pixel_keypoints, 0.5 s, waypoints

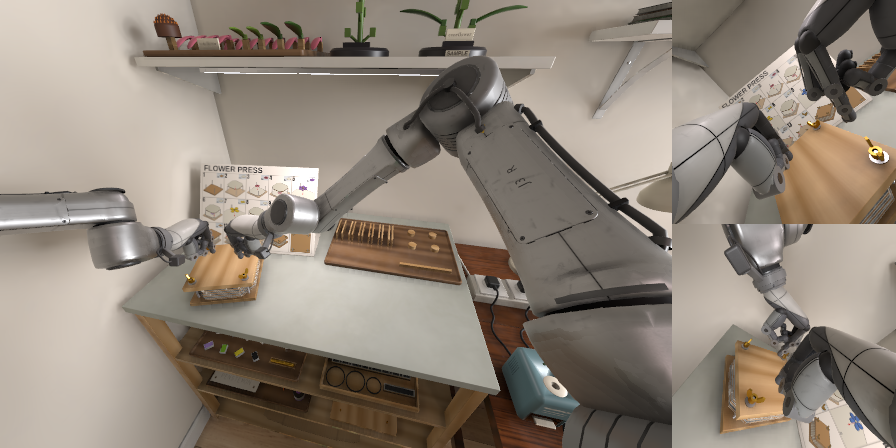R -244 78 618, -28 69 67, -87 -48 13, 0, tips 22 48 87, 19 52 134, 6 47 80, -11 43 71. L -346 72 661, 7 57 82, -17 81 -56, 0, tips 22 -48 87, 19 -51 134, 6 -47 80, -11 -43 71. Base. Head -17 34. Camera 559, 0 -83 -56

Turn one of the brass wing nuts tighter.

R408513506409560504403554504t500500500i500500500m500500501r500500500 L350500508373542506378532506t500499500i500501500m500501500r500500500 B500500500
